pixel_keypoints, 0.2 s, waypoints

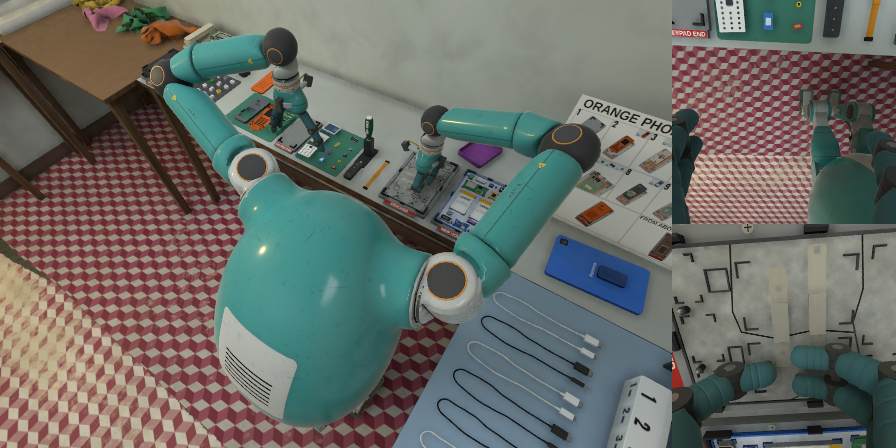R 253 -113 1046, 7 56 83, 60 -69 42, 10, tips 0 -14 129, 12 13 130, -12 13 130. L -99 -229 928, 6 56 82, 80 46 -38, 126, tips 0 75 145, 12 -74 147, -12 -74 147. Base. Camera 827, -6 -56 -82

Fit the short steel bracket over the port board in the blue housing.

R588393499579444498586431501t500500501i500500500m500501500 B500500500
